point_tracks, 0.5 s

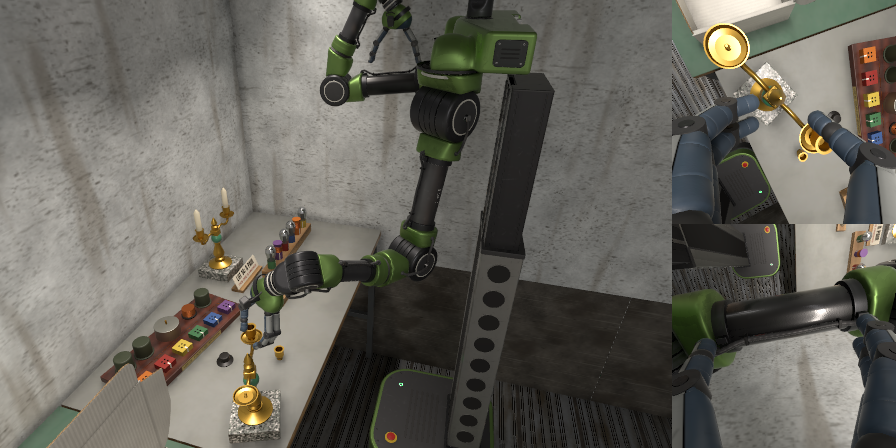R 185 -521 1409, 1 87 49, -96 -12 24, 126, tips 0 -75 146, 12 74 147, -12 74 147. L -199 263 1069, -36 87 33, -71 -49 51, 45, tips 0 31 145, 12 -31 146, -12 -31 146. Base. Camera 1854, -1 -87 -49
0: (395.9, 15.5, 1.350)
1: (417.1, 58.2, 1.392)
2: (370.9, 56.6, 1.427)
3: (0.000, -0.075, 0.146)
4: (0.012, 0.074, 0.147)
5: (-0.012, 0.074, 0.147)
10: (267.2, 291.7, 1.029)
11: (243.4, 324.8, 1.086)
12: (260.2, 341.6, 1.052)
13: (0.000, 0.031, 0.145)
14: (0.012, -0.031, 0.146)
15: (-0.012, -0.031, 0.146)
base: (0.000, 0.000, 0.000)

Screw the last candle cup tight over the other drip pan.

0: (396.0, 15.5, 1.351)
1: (417.1, 58.2, 1.392)
2: (371.0, 56.6, 1.427)
10: (288.6, 262.7, 1.158)
11: (259.0, 287.1, 1.213)
12: (273.2, 304.6, 1.185)
13: (0.000, 0.032, 0.146)
